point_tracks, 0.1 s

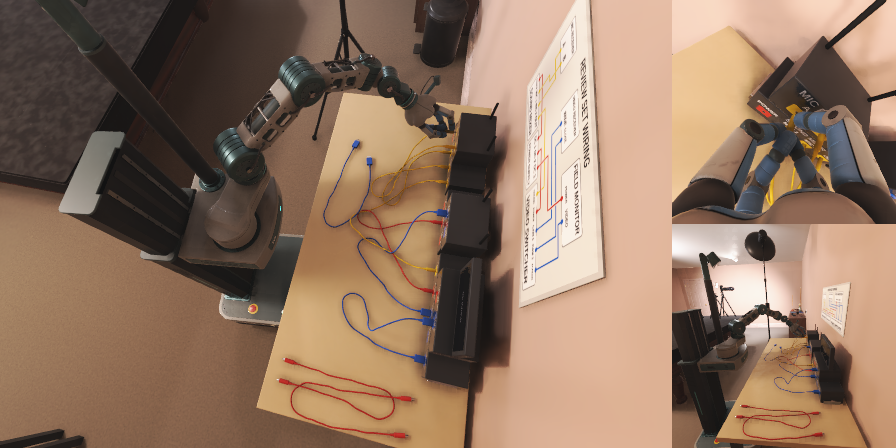R 355 -314 1128, 77 40 49, -26 91 -34, 3, tips 0 -9 158, 31 0 158, 0 13 159, 8 0 143. Base. Camera 1064, -10 -37 -92
0: (418.1, 108.3, 1.070)
1: (442.1, 126.1, 1.132)
2: (441.0, 131.6, 1.125)
3: (0.000, -0.009, 0.158)
4: (0.031, 0.000, 0.158)
5: (0.000, 0.013, 0.159)
6: (0.008, 0.000, 0.143)
base: (0.000, 0.000, 0.000)

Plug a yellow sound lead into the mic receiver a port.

0: (418.9, 108.8, 1.070)
1: (442.8, 126.9, 1.132)
2: (441.8, 131.7, 1.125)
3: (0.000, -0.004, 0.156)
4: (0.031, 0.000, 0.157)
5: (0.000, 0.009, 0.158)
6: (0.007, 0.000, 0.143)
